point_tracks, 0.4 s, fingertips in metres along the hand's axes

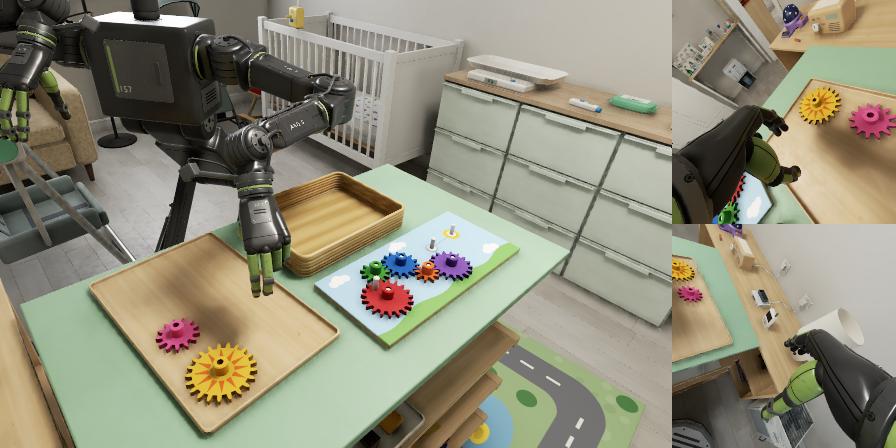R -552 -189 819, -5 83 55, -18 53 -83, 96, tips 15 -12 123, 21 106 124, 4 106 125, -13 107 122, -28 104 102. L -138 90 753, -6 84 54, -34 -52 78, 59, tips 15 -10 124, 23 -84 125, 6 -84 125, -10 -40 66, -21 -39 60. Camera 605, 5 -83 -55
0: (20.4, 56.9, 0.752)
1: (64.2, 113.2, 0.866)
2: (18.7, 134.4, 0.771)
3 thumb: (0.015, -0.012, 0.123)
4 index: (0.021, 0.106, 0.124)
5 middle: (0.004, 0.106, 0.125)
6 ring: (-0.013, 0.107, 0.122)
7 little: (-0.028, 0.104, 0.102)
10: (252.6, 216.4, 0.689)
11: (251.6, 261.6, 0.784)
12: (260.5, 289.5, 0.723)
13 thumb: (0.015, -0.010, 0.124)
14 index: (0.023, -0.084, 0.125)
15 middle: (0.006, -0.084, 0.125)
16 ring: (-0.010, -0.040, 0.066)
17 little: (-0.021, -0.039, 0.060)

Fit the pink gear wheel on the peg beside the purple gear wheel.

0: (20.3, 56.8, 0.752)
1: (64.2, 113.2, 0.866)
2: (18.6, 134.4, 0.771)
10: (189.3, 228.1, 0.657)
11: (197.4, 273.0, 0.753)
12: (199.5, 304.0, 0.691)
13 thumb: (0.015, -0.009, 0.124)
16 ring: (-0.010, -0.041, 0.066)
